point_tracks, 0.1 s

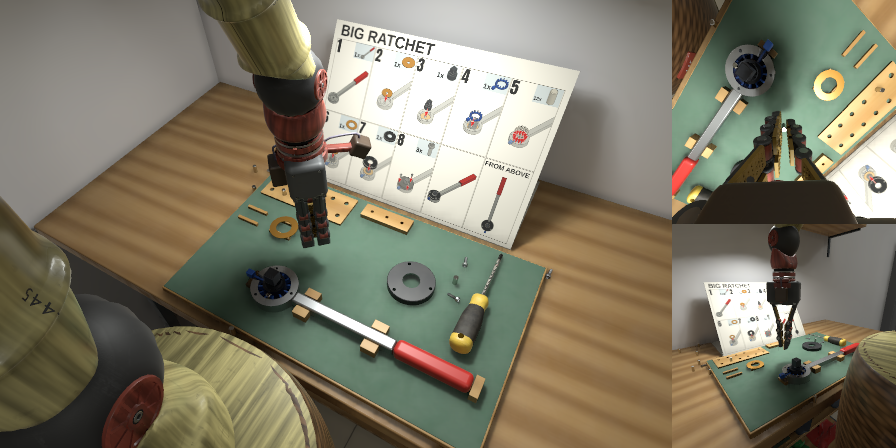R -35 14 748, 7 65 75, -18 -73 65, 6. Camera 654, -6 -66 -75
0: (304.8, 177.5, 0.658)
1: (314.7, 237.8, 0.740)
2: (312.3, 225.7, 0.757)

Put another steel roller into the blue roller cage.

0: (268.9, 185.8, 0.618)
1: (282.5, 247.6, 0.701)
2: (281.1, 237.4, 0.715)
